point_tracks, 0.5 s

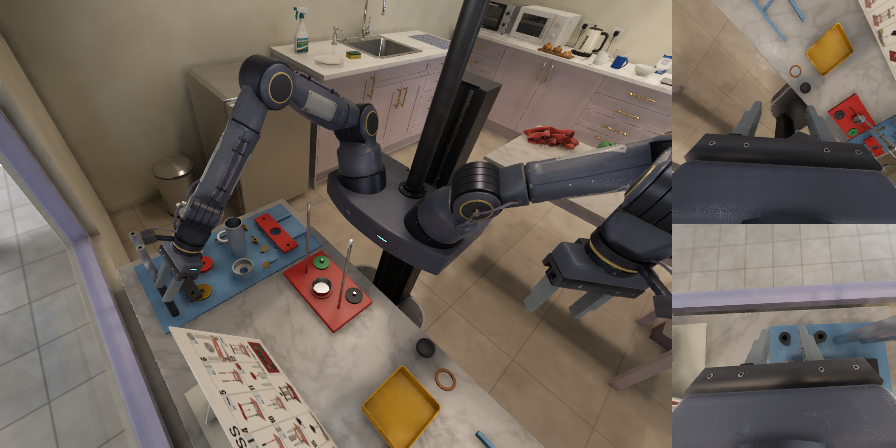R -412 157 721, -52 83 22, -68 -56 48, 40. L 353 132 484, -9 71 70, -99 -15 2, 63. Base. Camera 762, 9 -71 -70
0: (183.8, 248.3, 0.695)
1: (168.5, 297.1, 0.707)
2: (158.4, 280.5, 0.736)
10: (608.7, 257.9, 0.400)
11: (528.6, 300.9, 0.485)
12: (580.5, 309.0, 0.483)
base: (0.000, 0.000, 0.000)

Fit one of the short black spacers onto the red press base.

0: (187.4, 258.6, 0.721)
1: (172.6, 305.5, 0.733)
2: (162.6, 289.2, 0.762)
10: (608.7, 257.9, 0.400)
11: (528.6, 300.9, 0.485)
12: (580.5, 309.1, 0.483)
